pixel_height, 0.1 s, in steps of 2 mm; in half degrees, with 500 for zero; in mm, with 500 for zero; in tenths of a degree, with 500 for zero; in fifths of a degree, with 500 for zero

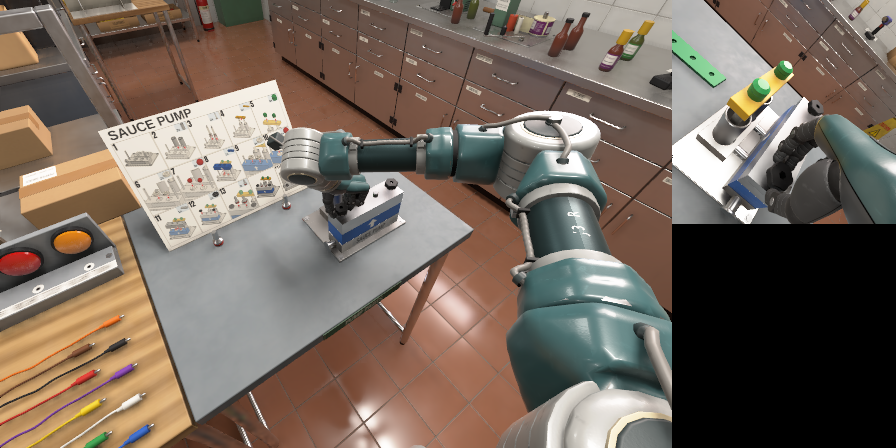R 11 489 474, -2 100 -1, 71 2 71, 28, tips 15 25 124, 24 67 125, 5 67 125, -9 40 57, -22 40 52. Base. Head -23 49. Camera 1474, 0 75 66, 100 0 0

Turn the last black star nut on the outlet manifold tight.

R340207493501443501503t499499500i500502500m500501500r500500500l500500500 B500500500 E500500
